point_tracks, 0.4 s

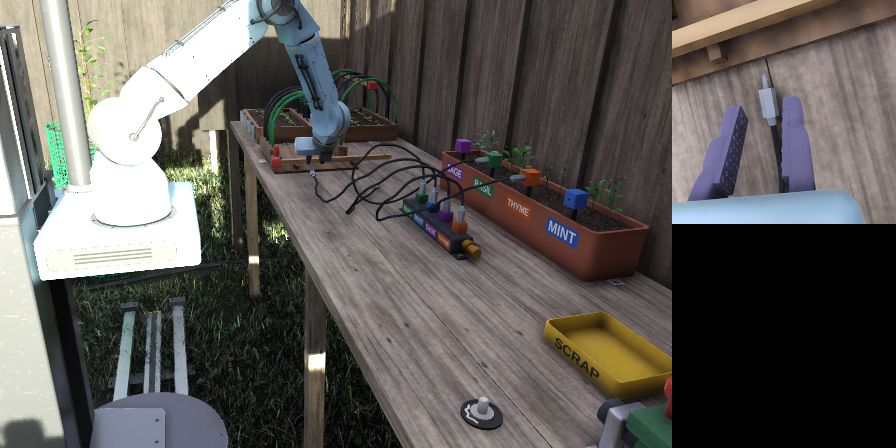R -44 -183 1504, -16 43 89, 98 -5 20, 28. Base. Camera 448, 3 -93 -37
0: (325.4, 134.2, 1.397)
1: (311.0, 158.8, 1.500)
2: (327.8, 158.4, 1.509)
base: (0.000, 0.000, 0.000)

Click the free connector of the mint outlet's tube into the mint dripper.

0: (324.9, 136.6, 1.400)
1: (310.5, 160.7, 1.502)
2: (327.2, 160.2, 1.512)
